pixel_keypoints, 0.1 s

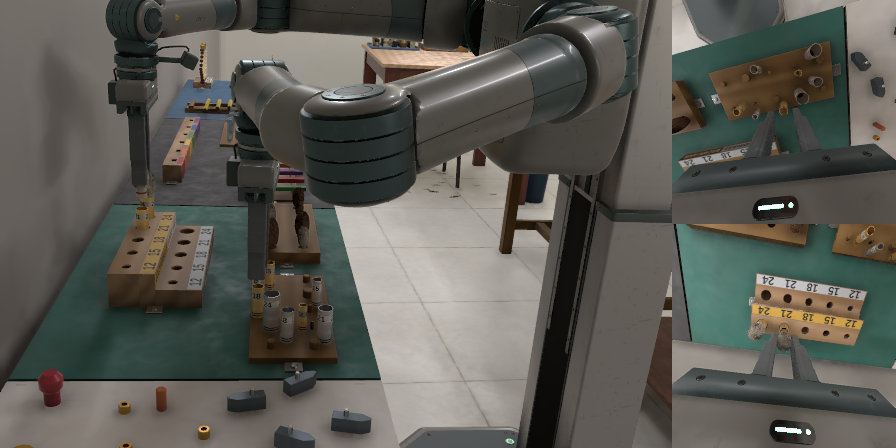R -332 -84 1249, -5 94 35, 9 35 -93, 24. L -114 60 1067, -6 94 35, 0 35 -94, 34. Base. Camera 522, 5 -94 -34

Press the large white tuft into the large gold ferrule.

R303321500307423491305428509 L423442500 B500500500
